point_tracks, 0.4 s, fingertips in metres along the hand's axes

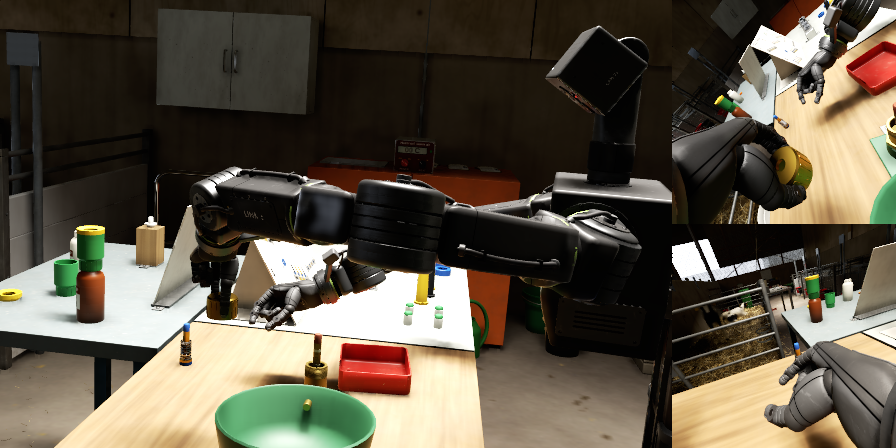R -129 172 1323, -57 66 -50, -76 -17 63, 16, tips 13 20 104, 13 60 105, 5 37 63, -8 34 56, -18 33 50. L -169 119 1122, -6 98 19, 24 20 -95, 39, tips 13 -14 105, 20 -66 105, 5 -66 105, -8 -36 47, -18 -35 43. Base. Camera 1339, 6 -98 -18
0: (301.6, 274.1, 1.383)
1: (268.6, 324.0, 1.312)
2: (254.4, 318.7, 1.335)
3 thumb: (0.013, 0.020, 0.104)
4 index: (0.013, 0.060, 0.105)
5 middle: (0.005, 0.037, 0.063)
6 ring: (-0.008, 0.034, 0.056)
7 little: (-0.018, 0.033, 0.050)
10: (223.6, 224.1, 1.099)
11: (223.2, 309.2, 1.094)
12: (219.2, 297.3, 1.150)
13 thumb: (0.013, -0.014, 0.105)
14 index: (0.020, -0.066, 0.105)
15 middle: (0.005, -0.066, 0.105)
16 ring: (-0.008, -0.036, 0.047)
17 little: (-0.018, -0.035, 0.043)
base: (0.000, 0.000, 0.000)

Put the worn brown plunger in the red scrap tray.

0: (332.6, 264.1, 1.315)
1: (313.4, 320.4, 1.237)
2: (294.2, 316.1, 1.253)
3 thumb: (0.013, 0.019, 0.104)
5 middle: (0.005, 0.037, 0.062)
7 little: (-0.018, 0.033, 0.049)
10: (223.8, 223.8, 1.099)
11: (222.7, 307.4, 1.101)
12: (219.8, 298.5, 1.143)
13 thumb: (0.015, -0.033, 0.101)
14 index: (0.019, -0.057, 0.104)
15 middle: (0.006, -0.056, 0.103)
16 ring: (-0.008, -0.035, 0.047)
